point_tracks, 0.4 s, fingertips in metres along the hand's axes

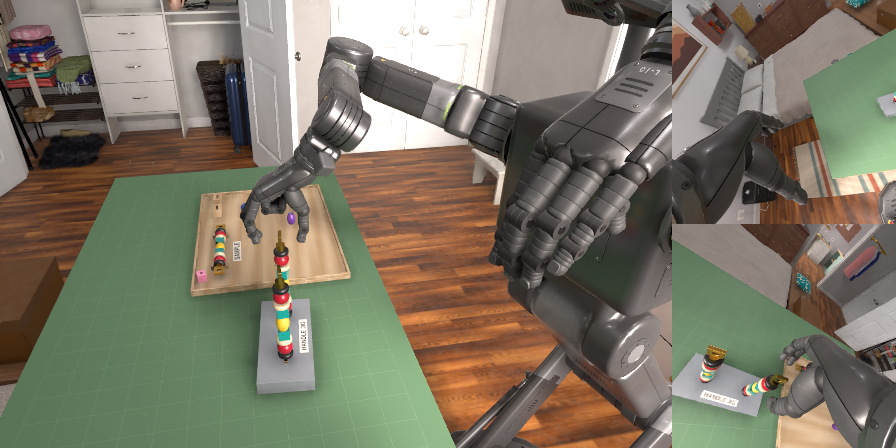R -97 18 822, 0 86 51, -100 -3 5, 60, tips 15 9 124, 24 84 126, 6 84 126, -10 40 66, -21 39 59. L 181 10 385, 1 86 51, 90 -22 36, 96, tips 15 12 123, 21 -106 124, 4 -106 125, -13 -107 122, -28 -104 102. Base. Camera 643, 0 -86 -51
0: (273.1, 169.0, 0.761)
1: (301.0, 234.6, 0.820)
2: (254.4, 233.2, 0.824)
3 thumb: (0.015, 0.009, 0.124)
4 index: (0.024, 0.084, 0.126)
5 middle: (0.006, 0.084, 0.126)
6 ring: (-0.010, 0.040, 0.066)
7 little: (-0.021, 0.039, 0.059)
10: (604.0, 84.0, 0.324)
11: (613.1, 220.1, 0.406)
12: (505.8, 253.9, 0.364)
13 thumb: (0.015, 0.012, 0.123)
14 index: (0.021, -0.106, 0.124)
15 middle: (0.004, -0.106, 0.125)
16 ring: (-0.013, -0.107, 0.122)
17 little: (-0.028, -0.104, 0.102)
base: (0.000, 0.000, 0.000)

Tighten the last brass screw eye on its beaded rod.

0: (288.7, 133.5, 0.738)
1: (316.3, 203.6, 0.797)
2: (268.3, 202.3, 0.801)
10: (603.5, 84.0, 0.324)
11: (612.7, 220.1, 0.406)
12: (505.3, 253.9, 0.364)
